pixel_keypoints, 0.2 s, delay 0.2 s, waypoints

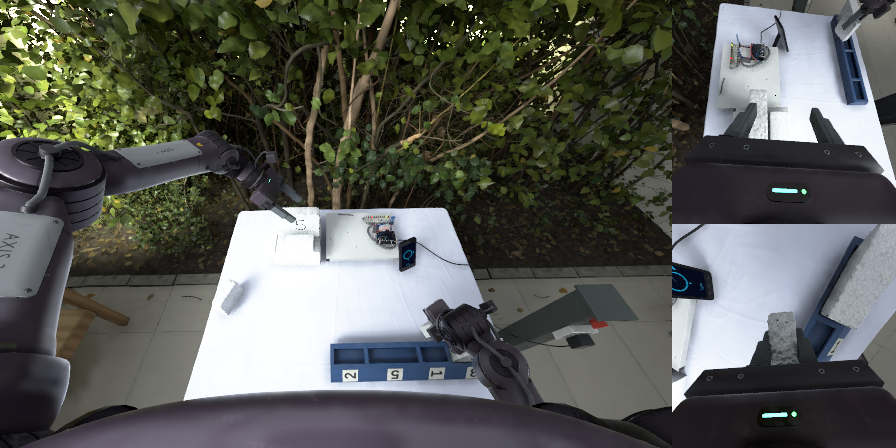R 271 270 656, 13 36 92, 51 77 -38, 31. L -123 -47 722, 68 55 48, -10 73 -68, 77. Base. Camera 804, 0 -62 -78

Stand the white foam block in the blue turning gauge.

R609663493600662478607688469 L406428516440479530445445521 B500500500
